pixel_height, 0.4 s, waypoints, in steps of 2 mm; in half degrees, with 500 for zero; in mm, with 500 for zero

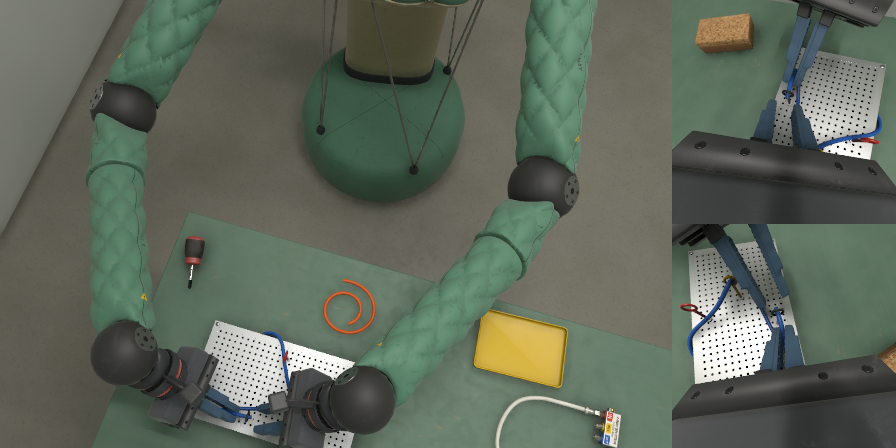R -163 985 44, 59 73 -34, -32 -17 -93, 5. L -105 975 33, -70 71 -9, 13 25 96, 22. Camera 1836, 1 94 34, 100 -1 0

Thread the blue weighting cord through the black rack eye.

R233412426500500500495 L260417430500498500500
